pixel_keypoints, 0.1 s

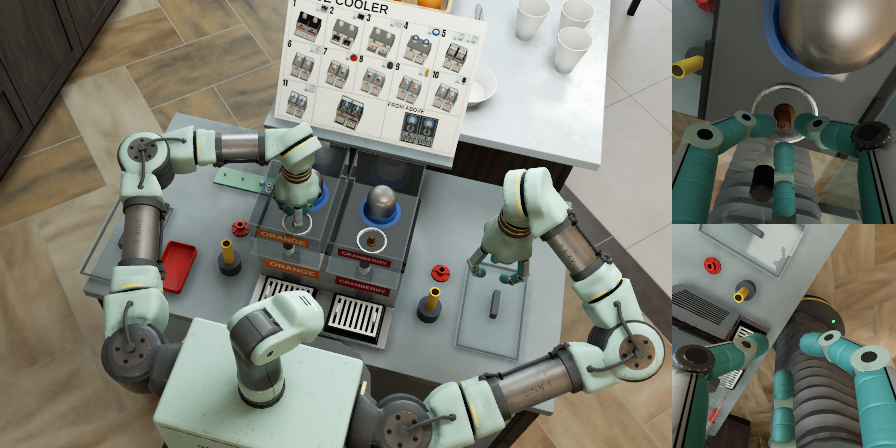R 293 82 1281, -4 55 84, -25 81 -54, 31, tips 0 -23 147, 20 12 147, -21 12 147. L -85 -22 1514, -5 54 84, 82 -46 34, 19, tips 0 18 145, 14 -8 144, -15 -9 144. Base. Camera 1512, 4 -54 -84

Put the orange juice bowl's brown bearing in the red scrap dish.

R672513500658550499654580501i500499500m501500500 L460443511466485509454495511t500499500i498501500m502501500 B500500500
